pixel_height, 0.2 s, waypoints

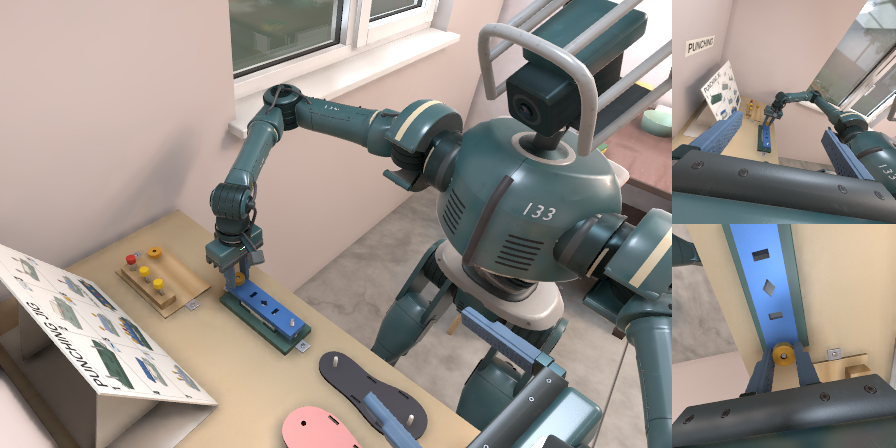R -145 717 625, 0 100 0, -62 0 -78, 27. L 114 338 208, -57 18 80, 76 -27 60, 110. Base. Camera 782, 6 66 75, 100 -9 0

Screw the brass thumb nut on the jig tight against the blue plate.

R236277064500561500473 L428363444 B500500500
